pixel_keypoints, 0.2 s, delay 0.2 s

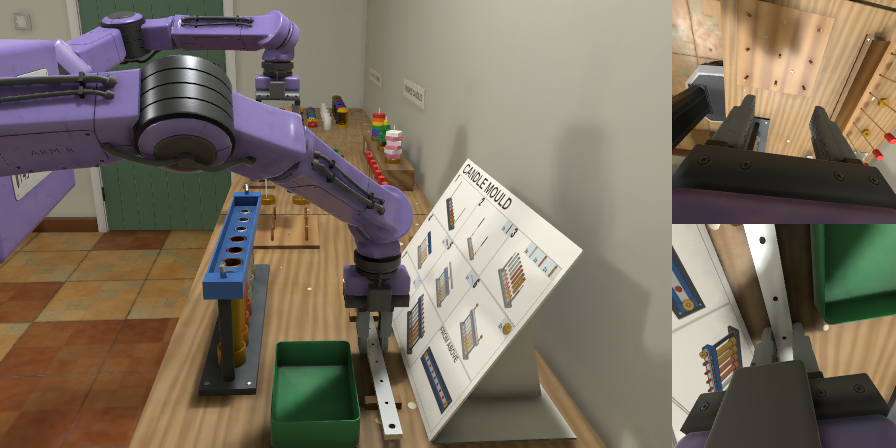R 58 184 845, -2 94 35, -100 0 -7, 22. L -130 -208 1221, -3 94 35, 100 0 7, 66. Base. Camera 498, 2 -93 -35

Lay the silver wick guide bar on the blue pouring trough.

R523493479531602479511602480 L441280500 B500500500
